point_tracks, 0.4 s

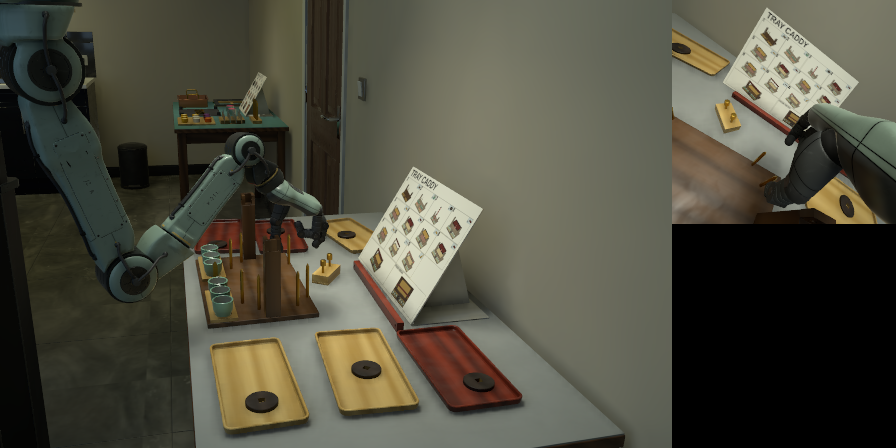R -85 47 1452, -4 94 35, 97 -5 24, 44, tips 19 11 148, 20 96 142, 8 53 90, -13 48 80. Base. Camera 648, 2 -95 -31
0: (299.0, 193.7, 1.411)
1: (284.1, 244.6, 1.445)
2: (311.8, 243.0, 1.460)
3: (0.019, 0.011, 0.148)
4: (0.020, 0.096, 0.142)
5: (0.008, 0.053, 0.090)
6: (-0.013, 0.048, 0.080)
base: (0.000, 0.000, 0.000)

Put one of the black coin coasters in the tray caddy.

0: (329.4, 212.7, 1.332)
1: (314.9, 265.3, 1.371)
2: (340.3, 263.5, 1.384)
3: (0.020, 0.015, 0.141)
4: (0.021, 0.094, 0.137)
5: (0.008, 0.052, 0.090)
6: (-0.013, 0.049, 0.080)
